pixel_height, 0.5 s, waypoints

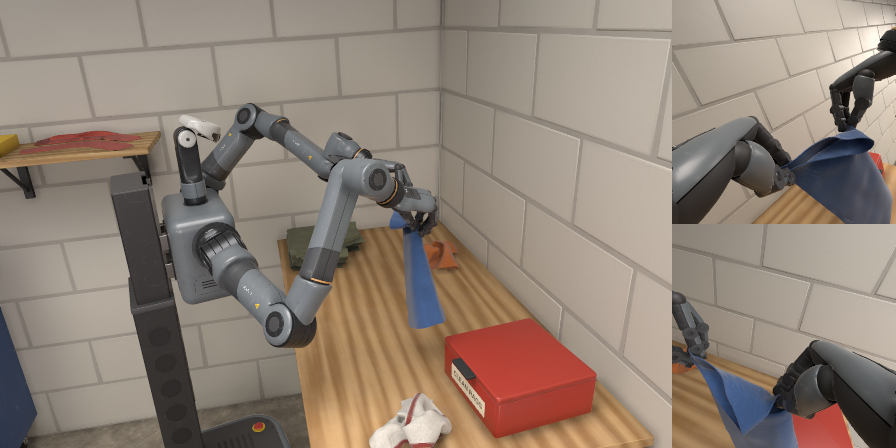R 156 454 1109, 8 90 43, 98 -15 13, 0, tips 13 40 124, 24 50 125, 6 54 126, -13 49 121. L 135 446 1259, 31 86 -42, -89 42 20, 0, tips 16 -37 124, 24 -51 125, 6 -52 126, -13 -47 121. Base. Camera 844, -2 37 93, 100 6 0

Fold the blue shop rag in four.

R416222392504501501539t505479500i503525500m500520499r498524500 L399198400t507457476i498526487m500514492r499499500 B500500500
